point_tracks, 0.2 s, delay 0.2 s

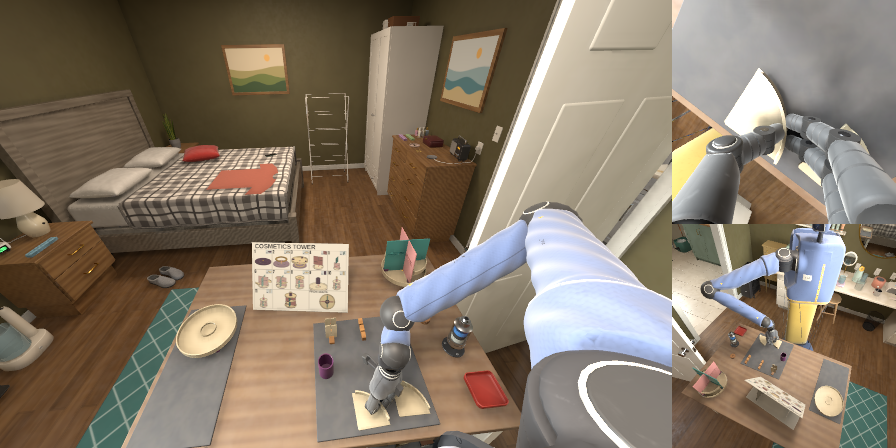R 135 554 751, -6 86 50, 74 -30 60, 0, tips 0 -9 176, 15 10 178, -15 10 178. Head -26 34. Camera 915, -2 -83 -56
0: (384.6, 380.2, 0.691)
1: (376.3, 403.4, 0.745)
2: (380.3, 398.6, 0.757)
3: (0.000, -0.009, 0.176)
4: (0.015, 0.010, 0.178)
5: (-0.015, 0.010, 0.178)
head: (-0.446, 0.596)

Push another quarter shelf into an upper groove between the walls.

0: (385.3, 366.0, 0.688)
1: (376.5, 389.7, 0.743)
2: (381.2, 386.0, 0.753)
3: (0.000, 0.008, 0.167)
4: (0.015, -0.005, 0.172)
5: (-0.015, -0.003, 0.171)
